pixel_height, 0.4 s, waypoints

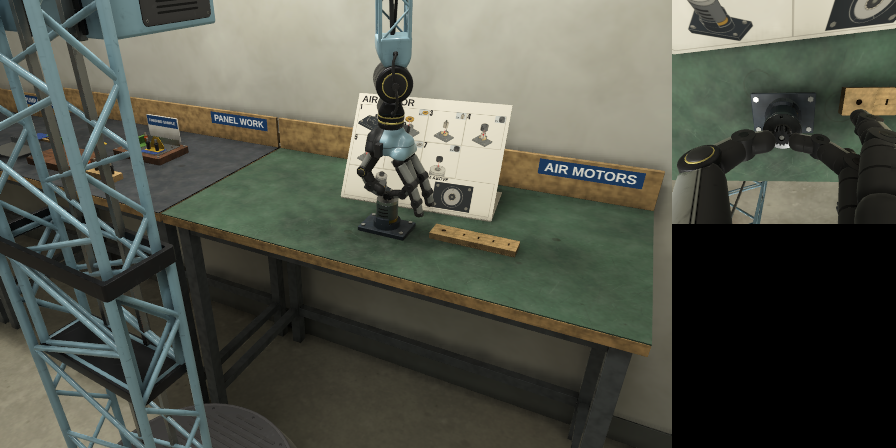R 115 530 1150, -1 100 3, 85 2 -53, 15, tips 0 -22 158, 30 95 176, 0 16 160, -30 95 177. Camera 625, -1 47 88, 100 2 0

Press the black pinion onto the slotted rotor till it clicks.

R387199082500500500486t500519489i500499500m500469479r500500500
